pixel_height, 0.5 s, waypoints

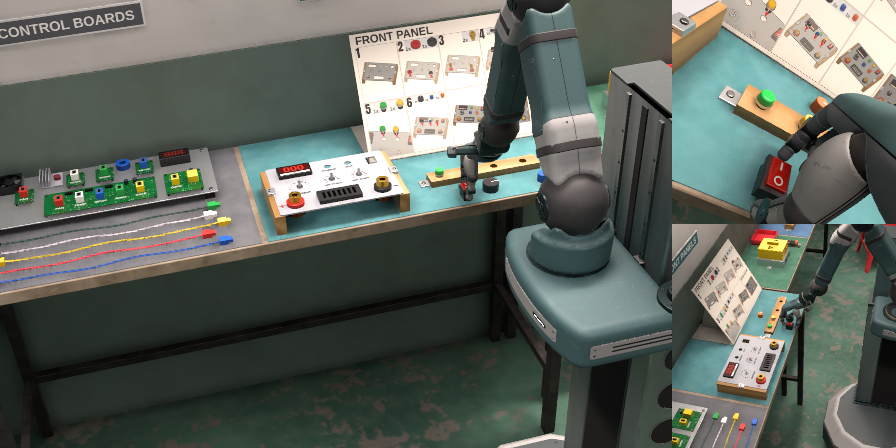R 218 1091 1731, -13 99 -1, -4 0 100, 28, tips 14 17 124, 15 77 126, 7 44 70. Base. Camera 1117, -4 56 83, 100 6 0

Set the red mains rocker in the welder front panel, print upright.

R466187027502480487501t500500500i500500500m500499504 B499500500
